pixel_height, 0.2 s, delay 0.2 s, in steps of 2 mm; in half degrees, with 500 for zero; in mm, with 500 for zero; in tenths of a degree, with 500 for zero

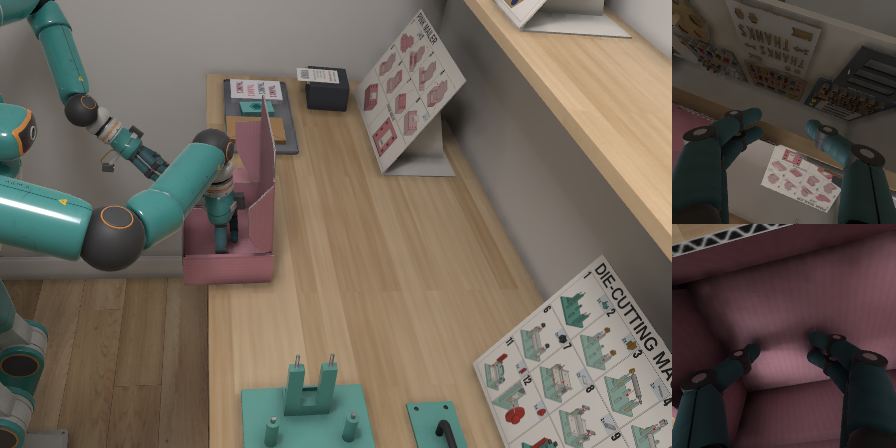R -105 883 1007, 13 99 2, -3 -2 100, 52, tips 0 -35 146, 12 35 146, -12 34 146. L -274 921 1288, 81 58 -7, -15 32 94, 47, tips 0 33 145, 12 -32 146, -12 -31 147. Base. Camera 1723, 8 62 78, 99 -13 0

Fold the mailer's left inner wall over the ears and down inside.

R225252413500500500507t500499500i500511501m500500500 L181185384499492488500t500500500i500500500m500500500 B500500500
